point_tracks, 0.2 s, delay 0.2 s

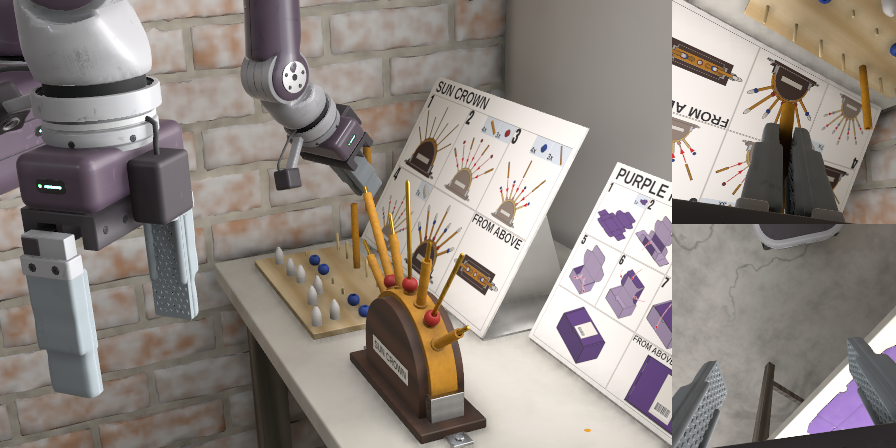R -125 66 557, 5 94 34, 38 -33 86, 94. L 39 -54 1234, 50 55 67, -70 -21 69, 10. Base. Camera 1317, -5 -94 -34
0: (101.8, 139.4, 0.517)
1: (69.1, 376.0, 0.508)
2: (178.0, 294.4, 0.606)
10: (318.7, 127.5, 1.154)
11: (356.4, 180.8, 1.245)
12: (372.3, 184.8, 1.224)
base: (0.000, 0.000, 0.000)

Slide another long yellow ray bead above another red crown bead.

0: (101.4, 139.2, 0.517)
1: (69.2, 375.9, 0.508)
2: (178.0, 294.0, 0.606)
10: (319.5, 89.5, 1.071)
11: (368.7, 150.9, 1.153)
12: (381.9, 154.9, 1.132)
